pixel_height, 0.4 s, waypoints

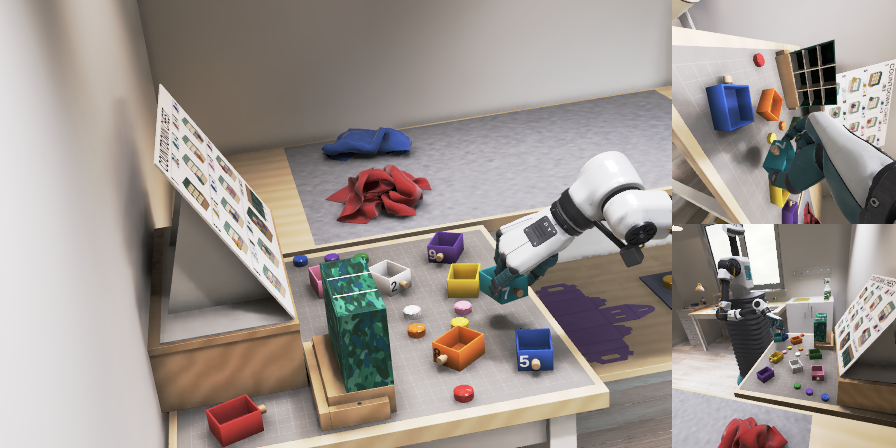R 190 692 1303, -23 82 52, -91 0 -41, 28, tips 15 17 124, 16 75 125, 6 45 63, -10 41 56, -22 41 51. Base. Camera 772, -5 40 92, 99 11 0

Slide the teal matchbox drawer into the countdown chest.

R500296082501465501485t501518497i502483497m500500500r500502499l500500500 B500500500
